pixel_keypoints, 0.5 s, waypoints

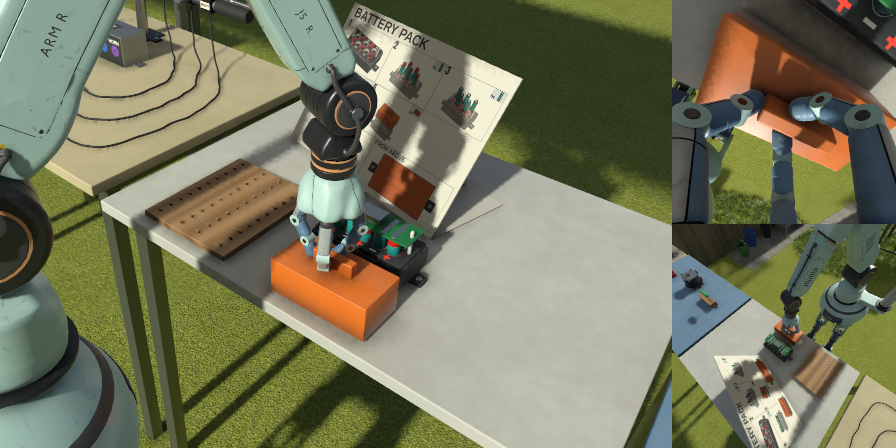R -13 47 907, -6 79 60, 80 40 -44, 21, tips 0 -27 147, 13 6 141, -13 6 141. Base. Camera 662, 6 -80 -60

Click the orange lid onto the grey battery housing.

R510342464497450464512461470t500503497i486494491m514495492 B500500500
